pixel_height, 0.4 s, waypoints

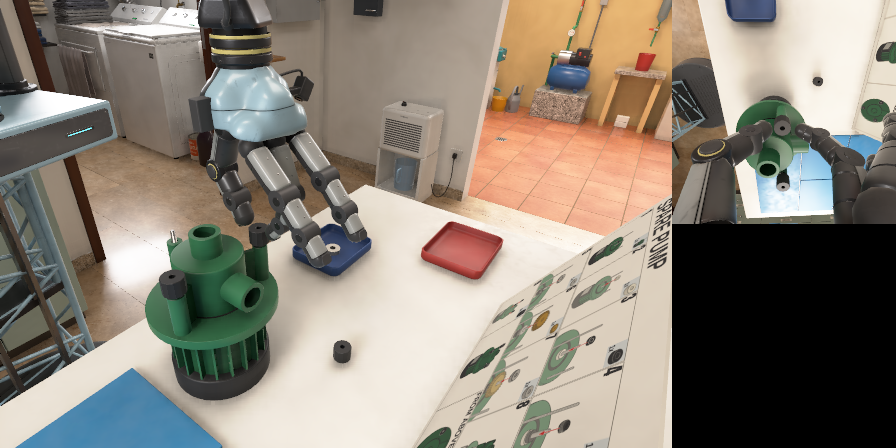R -86 253 442, 3 100 -2, 77 -4 -63, 30, tips 0 -28 176, 30 124 157, 0 25 178, -30 124 157. Base. Camera 467, 2 51 86, 100 -3 0

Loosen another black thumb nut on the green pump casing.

R257216214493576497501t500500499i500500500m500500500r500499501 B500500500
